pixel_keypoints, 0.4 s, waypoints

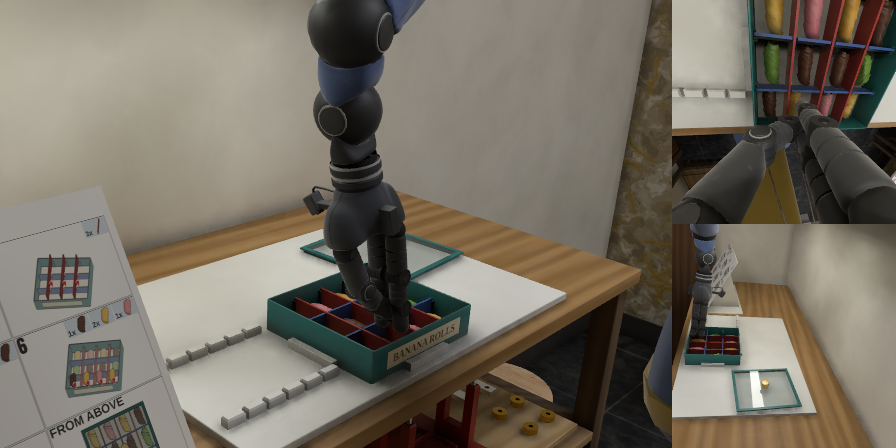R 50 113 1022, 14 91 39, 68 -38 63, 0, tips 0 21 173, 15 25 191, -15 26 191. Base. Camera 533, 5 -94 -34

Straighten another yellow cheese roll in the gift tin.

R518522508530658503540647503t500520482i500491499m500490499 B500500500
